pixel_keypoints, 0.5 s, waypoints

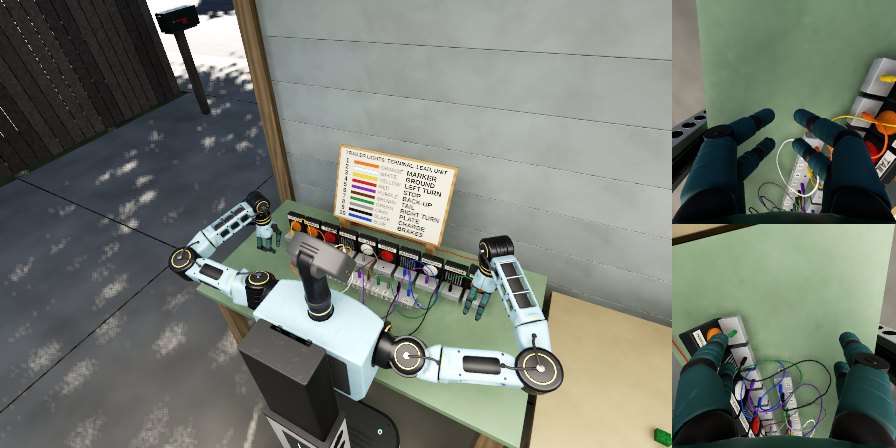R 446 229 1086, 9 74 67, -63 56 -54, 112, tips 19 -66 131, 19 66 131, -19 66 131, -19 -66 131. L -252 88 1383, 10 74 67, 32 -66 68, 19, tips 19 18 131, 19 -17 131, -19 -18 131, -19 17 131. Base. Camera 1154, -9 -75 -66

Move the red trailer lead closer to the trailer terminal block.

R652571504651590501635630505t500501500i500500500m500500499r500501499 L429497502438525505433538499i500499500m500500500r500500500 B614473500
